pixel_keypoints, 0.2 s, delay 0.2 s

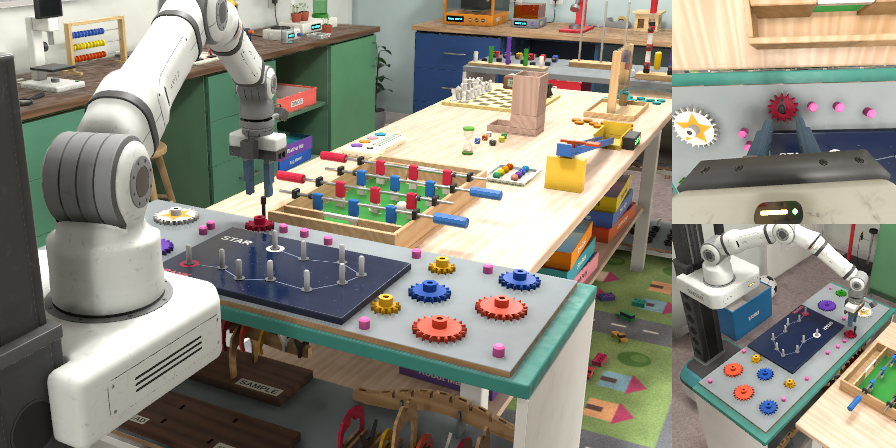R -160 -72 1805, 0 94 34, 90 15 -41, 33. Base. Camera 637, 0 -94 -34

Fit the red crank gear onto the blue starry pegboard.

R421402511 B500500500
